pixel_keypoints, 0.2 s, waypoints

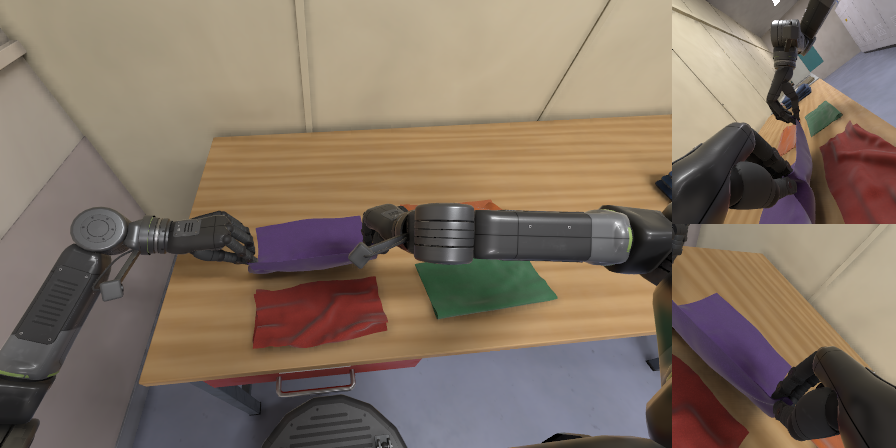R 74 48 563, -3 58 81, -35 -77 53, 0, tips 15 45 122, 22 55 126, 4 53 124, -13 49 122, -27 51 109. L -167 66 544, 53 46 71, -83 46 32, 0, tips 15 -43 125, 20 -54 127, 5 -45 123, -12 -47 122, -28 -49 109. Base. Head -6 49. Camera 1389, 0 -64 -77

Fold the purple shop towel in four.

R547478503t502515493i498487495m501498499l499501500 L356508500408553499416546499t503475489i500519493m500502499l500500500 B499500500
